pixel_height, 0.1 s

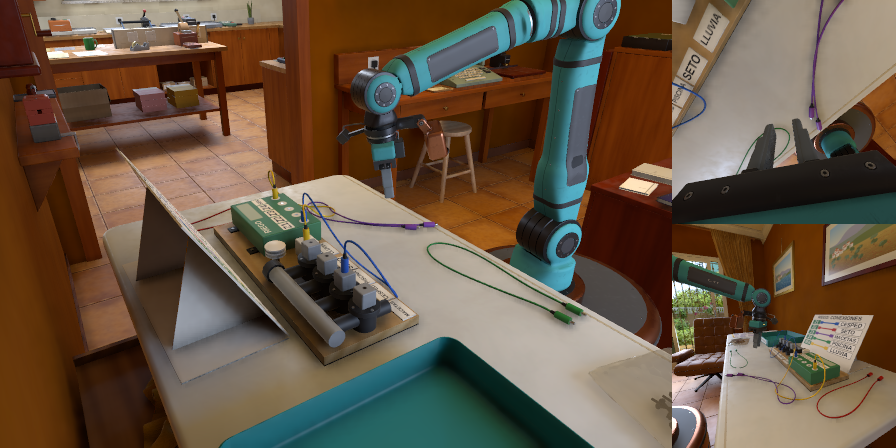R 116 421 993, 17 99 3, 5 -4 100, 24. Camera 558, 0 46 89, 100 1 0

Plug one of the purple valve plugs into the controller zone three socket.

R398187126498498473500
